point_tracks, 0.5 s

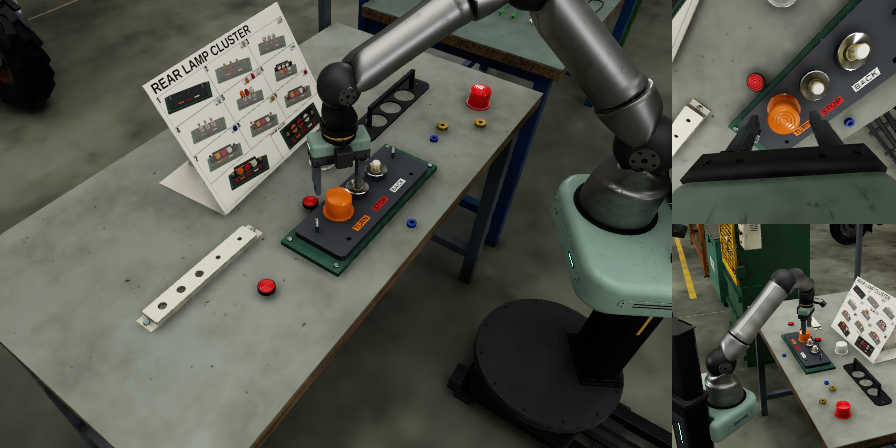R 4 -79 1066, -1 69 72, 97 -18 19, 72. Base. Camera 810, 1 -69 -73
0: (337.7, 134.3, 0.979)
1: (314.5, 187.3, 1.057)
2: (359.2, 179.4, 1.074)
base: (0.000, 0.000, 0.000)

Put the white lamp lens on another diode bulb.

0: (326.9, 98.2, 1.043)
1: (305.8, 150.6, 1.121)
2: (348.1, 143.7, 1.139)
